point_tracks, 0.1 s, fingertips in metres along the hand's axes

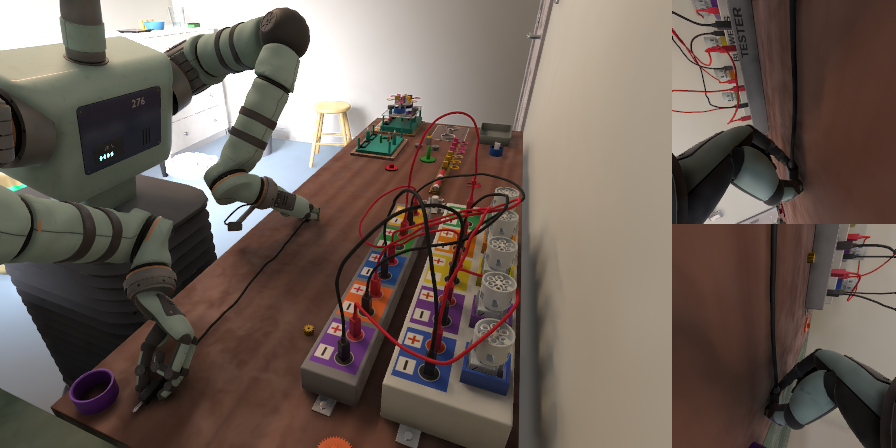R -231 205 498, -27 93 -27, 92 17 -34, 11, tips 12 23 104, 13 56 105, 5 37 62. L -62 -17 868, 28 20 94, -94 -15 31, 11, tips 12 -23 104, 13 -57 106, 5 -36 62. Base. Camera 437, -1 -86 -51
0: (187.3, 292.8, 0.530)
1: (143.4, 381.5, 0.504)
2: (161.9, 389.0, 0.493)
3 thumb: (0.012, 0.023, 0.104)
4 index: (0.013, 0.056, 0.105)
5 middle: (0.005, 0.037, 0.062)
10: (285.0, 201.8, 0.755)
11: (300.3, 214.3, 0.872)
12: (313.1, 216.2, 0.863)
13 thumb: (0.012, -0.023, 0.104)
14 index: (0.013, -0.057, 0.106)
15 middle: (0.005, -0.036, 0.062)
base: (0.000, 0.000, 0.000)

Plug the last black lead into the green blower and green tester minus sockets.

0: (187.7, 293.3, 0.530)
1: (143.8, 381.9, 0.504)
2: (162.3, 389.4, 0.493)
3 thumb: (0.013, 0.024, 0.104)
4 index: (0.013, 0.055, 0.105)
5 middle: (0.005, 0.037, 0.061)
10: (284.8, 201.9, 0.755)
11: (300.3, 214.5, 0.872)
12: (312.8, 216.4, 0.863)
13 thumb: (0.013, -0.024, 0.105)
14 index: (0.013, -0.054, 0.106)
